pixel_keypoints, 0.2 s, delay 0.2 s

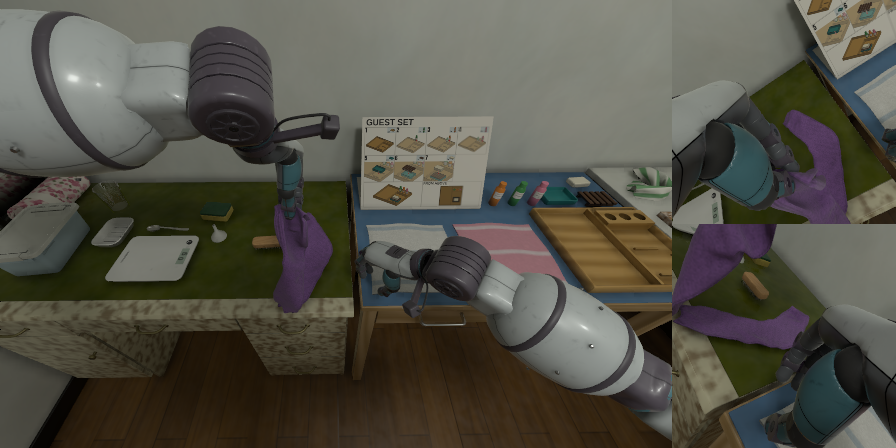R 94 141 663, -10 61 79, -61 -66 43, 40, tips 21 28 153, 30 88 154, 6 88 155. L -83 -33 500, 1 79 62, 1 62 -79, 0, tips 18 -47 153, 30 -62 155, 5 -63 155. Base. Head 0 46. Camera 1396, 0 -70 -72

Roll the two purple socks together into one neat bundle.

R549546500546598498528567502t500499500i500500500m500499499 L443388540450480537452471535t507467486i498523489m501511493 B500500500
